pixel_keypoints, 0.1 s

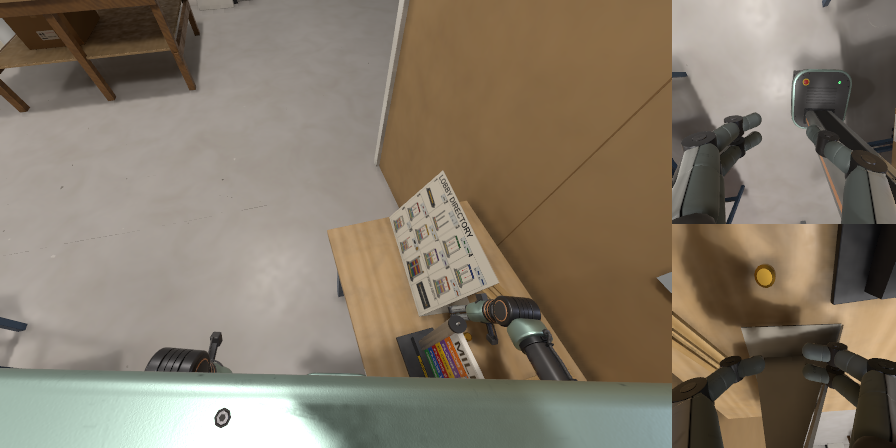R 399 269 829, -4 29 95, -99 13 -8, 36, tips 0 -27 130, 12 26 131, -12 26 130. L -250 359 604, -3 55 83, 100 7 -1, 49, tips 0 34 146, 12 -32 146, -12 -32 146. Base. Camera 942, 0 -55 -83

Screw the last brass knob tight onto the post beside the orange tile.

R652641503638643498622648497t500500500i500499500m500500501 L370729499406737499373732499t500500500i500500500m500500500 B500500500
